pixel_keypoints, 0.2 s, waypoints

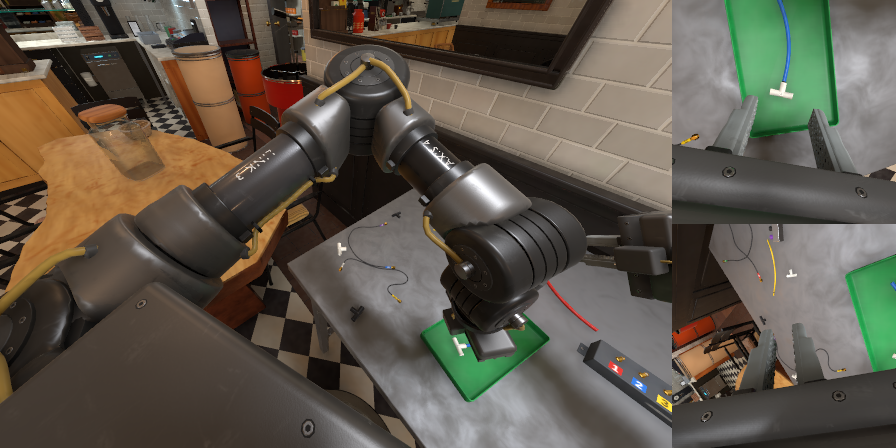R 415 43 387, -10 3 99, 16 99 -1, 18. L 252 200 415, 36 60 72, 11 74 -67, 51. Base. Camera 555, 0 -69 -72

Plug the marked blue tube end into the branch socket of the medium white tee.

done
